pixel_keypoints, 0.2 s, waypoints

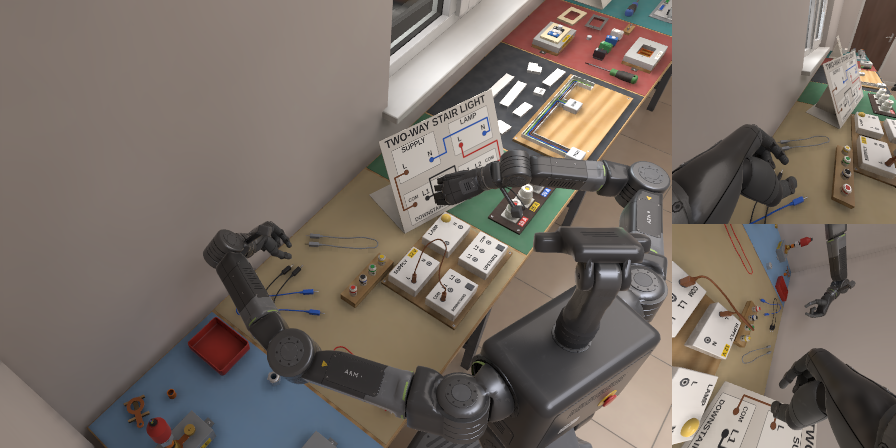R 287 -72 1519, -26 4 97, -90 35 -25, 10, tips 15 29 125, 15 65 126, 6 43 74, -10 40 66, -21 39 60. L -124 65 1458, 61 48 62, 3 77 -63, 10, tips 15 -29 124, 15 -64 125, 7 -44 74, -10 -41 66, -22 -39 60. Base. Camera 1379, -3 -63 -78

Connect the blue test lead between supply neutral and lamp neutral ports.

R626461513609464511601469513t500500500i500500500m500499499r500500500l500500500 L419512513452550514452540511t500500500i500500500m500500500r500500500l500500500
